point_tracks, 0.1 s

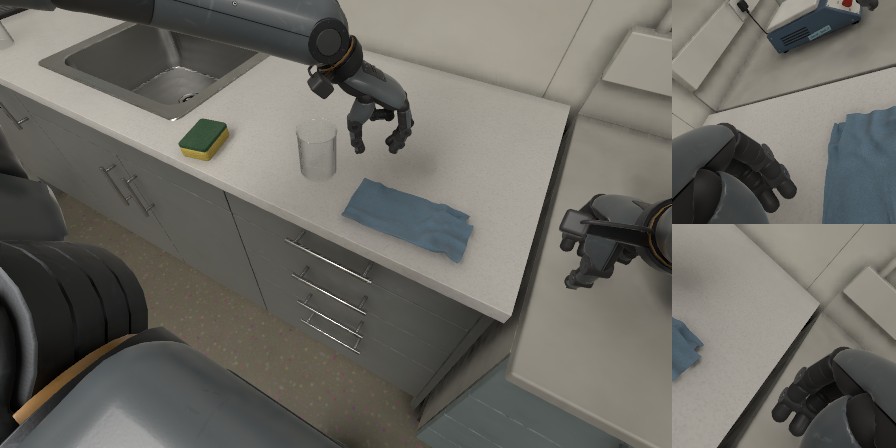R 296 46 431, 1 62 78, 43 -71 56, 38, tips 17 20 123, 26 74 124, 6 74 124, -13 40 67. L 66 -131 571, -1 62 79, -98 13 -12, 37, tips 17 -20 124, 26 -74 125, 6 -74 125, -13 -40 67. Camera 490, 0 -62 -79
0: (640.8, 193.4, 0.337)
1: (574.5, 279.3, 0.414)
2: (576.3, 243.2, 0.447)
3: (0.017, 0.020, 0.123)
4: (0.026, 0.074, 0.124)
5: (0.006, 0.074, 0.124)
6: (-0.013, 0.040, 0.067)
10: (384.8, 72.4, 0.477)
11: (358.4, 144.5, 0.568)
12: (392.5, 140.8, 0.575)
13: (0.017, -0.020, 0.124)
14: (0.026, -0.074, 0.125)
15: (0.006, -0.074, 0.125)
16: (-0.013, -0.040, 0.067)

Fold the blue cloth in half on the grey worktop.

0: (598.9, 174.9, 0.364)
1: (545.6, 259.1, 0.442)
2: (548.0, 225.8, 0.474)
6: (-0.013, 0.040, 0.066)
10: (382.4, 80.0, 0.484)
11: (357.4, 151.6, 0.573)
12: (389.7, 144.6, 0.585)
16: (-0.013, -0.040, 0.066)
